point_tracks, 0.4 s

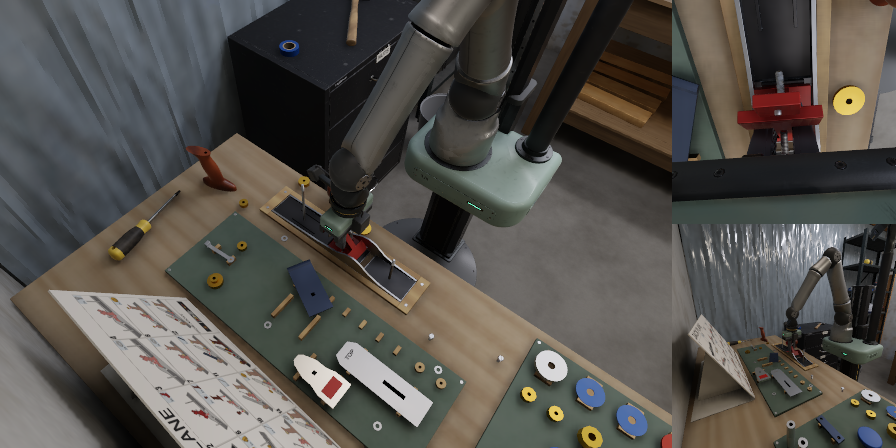R 17 33 935, -4 57 82, 63 -63 46, 13. Base. Camera 1639, 3 -57 -82
0: (346.6, 204.5, 0.836)
1: (338.3, 243.4, 0.927)
2: (347.8, 233.5, 0.942)
base: (0.000, 0.000, 0.000)

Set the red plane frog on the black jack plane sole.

0: (346.6, 204.5, 0.836)
1: (336.1, 245.7, 0.924)
2: (350.0, 231.3, 0.946)
